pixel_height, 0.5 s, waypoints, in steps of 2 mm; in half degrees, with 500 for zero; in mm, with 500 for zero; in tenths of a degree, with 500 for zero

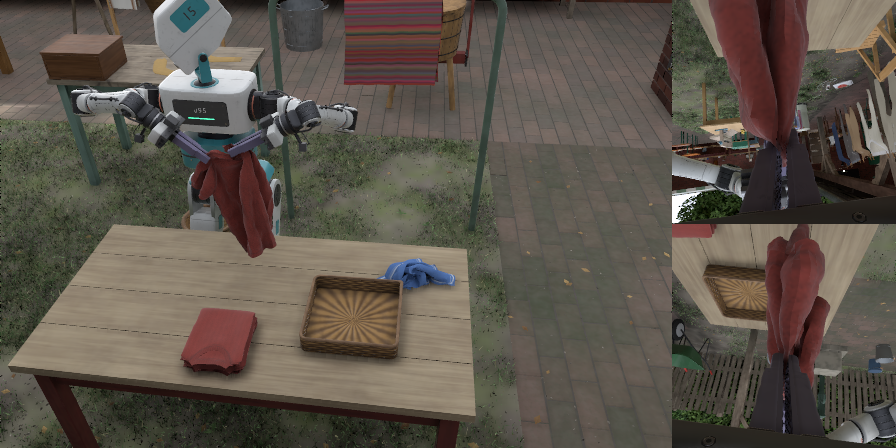R -422 877 1512, 77 61 -18, 22 0 98, 3. L -332 847 1498, -89 45 0, 0 0 -100, 7. Base. Camera 2106, -2 60 80, 100 3 0

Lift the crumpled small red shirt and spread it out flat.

R200142637507505533502 L232155619500500504499 B500500500
